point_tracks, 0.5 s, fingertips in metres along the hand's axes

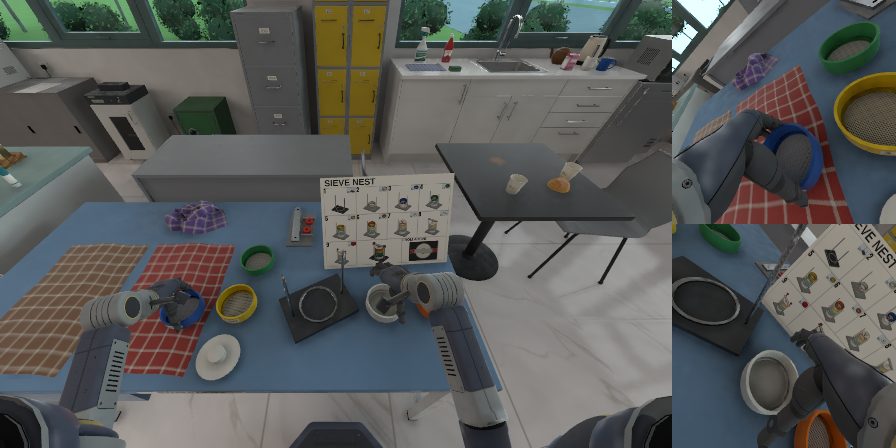R 142 204 690, 0 71 71, -37 -66 66, 96, tips 15 -30 112, 21 124 112, 4 124 114, -13 125 110, -29 119 91. L -432 231 691, 0 70 71, 22 69 -69, 96, tips 15 16 122, 20 -106 124, 4 -104 126, -13 -99 122, -28 -100 104. Base. Head 0 45. Camera 1494, 0 -71 -71
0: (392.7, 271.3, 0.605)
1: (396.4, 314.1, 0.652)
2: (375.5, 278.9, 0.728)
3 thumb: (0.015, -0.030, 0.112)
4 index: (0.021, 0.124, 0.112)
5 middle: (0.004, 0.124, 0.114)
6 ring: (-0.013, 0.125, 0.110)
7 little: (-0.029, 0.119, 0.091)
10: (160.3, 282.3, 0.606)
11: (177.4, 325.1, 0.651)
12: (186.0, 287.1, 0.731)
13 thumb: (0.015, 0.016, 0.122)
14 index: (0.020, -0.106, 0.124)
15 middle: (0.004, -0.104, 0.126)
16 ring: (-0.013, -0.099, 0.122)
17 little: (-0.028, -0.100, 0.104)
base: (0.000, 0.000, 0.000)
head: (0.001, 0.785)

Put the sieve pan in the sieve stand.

0: (392.3, 271.4, 0.605)
1: (396.1, 314.2, 0.652)
2: (375.3, 279.0, 0.728)
5 middle: (0.004, 0.124, 0.113)
6 ring: (-0.013, 0.124, 0.110)
7 little: (-0.029, 0.120, 0.089)
10: (160.8, 282.1, 0.605)
11: (178.1, 324.0, 0.652)
12: (186.3, 287.6, 0.729)
13 thumb: (0.014, -0.005, 0.127)
14 index: (0.020, -0.097, 0.127)
15 middle: (0.004, -0.098, 0.126)
17 little: (-0.029, -0.101, 0.104)
head: (0.003, 0.785)
